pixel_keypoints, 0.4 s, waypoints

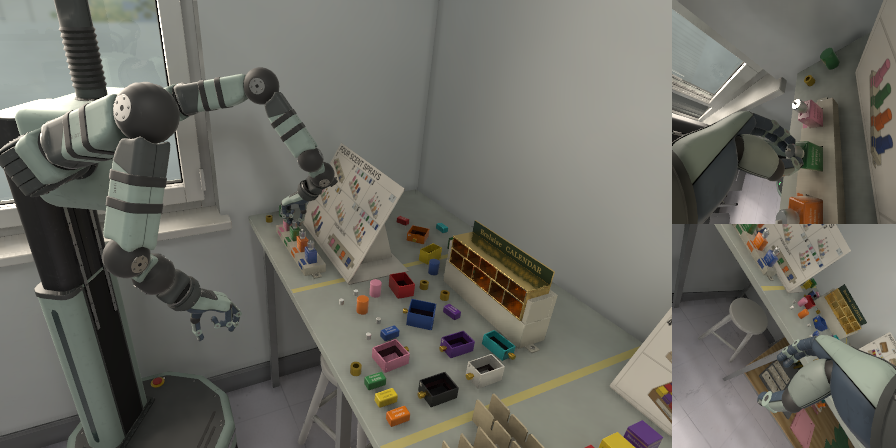R -244 214 902, -3 89 45, 82 -24 51, 48, tips 13 9 105, 20 69 105, 6 70 105, -8 33 55. L -126 -8 1369, -3 89 46, 91 21 -36, 16, tips 13 -24 104, 20 -53 105, 5 -54 105, -8 -34 55. Base. Camera 708, 2 -89 -46

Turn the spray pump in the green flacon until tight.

R373582500362666498396646502t500500500i500499500m500500500r500500500 L457441500461496502455494498t502480493i498510497m499508497r500500498 B500500500
